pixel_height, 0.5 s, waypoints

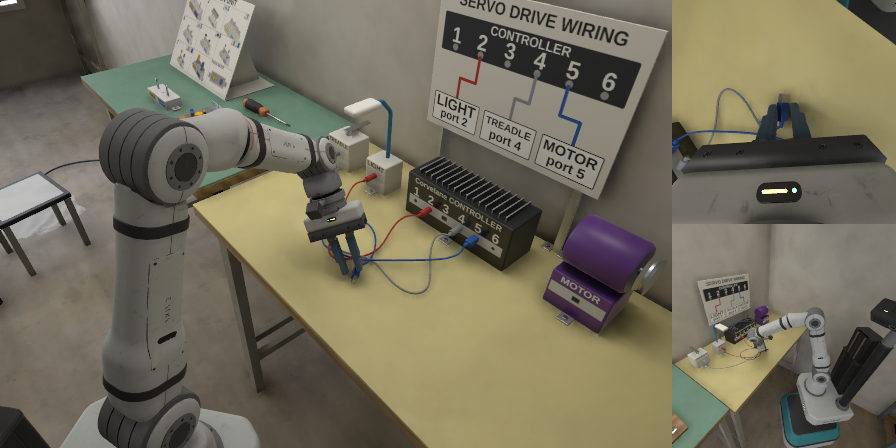R 21 655 674, 31 86 -42, -94 35 2, 18. Base. Camera 681, -1 63 78, 100 1 0

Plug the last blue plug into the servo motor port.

R356268020501506513499 B500500500
